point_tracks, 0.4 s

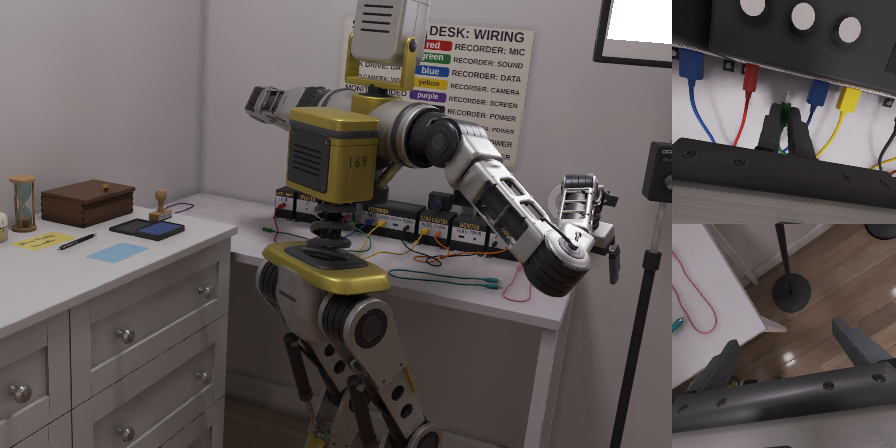R 527 95 1560, 25 78 57, 73 23 -64, 110. L 57 -16 2165, 3 88 47, 92 17 -36, 11. Base. Camera 1346, 8 -96 -26
0: (581.7, 223.9, 1.492)
1: (556.8, 260.1, 1.602)
2: (615.3, 277.0, 1.519)
10: (354.0, 180.3, 2.108)
11: (359.4, 218.4, 2.160)
12: (349.7, 216.7, 2.171)
base: (0.000, 0.000, 0.000)

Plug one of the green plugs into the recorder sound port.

0: (581.8, 223.9, 1.492)
1: (556.9, 260.1, 1.602)
2: (615.3, 277.0, 1.518)
10: (353.9, 180.5, 2.114)
11: (357.6, 218.2, 2.167)
12: (351.2, 217.1, 2.174)
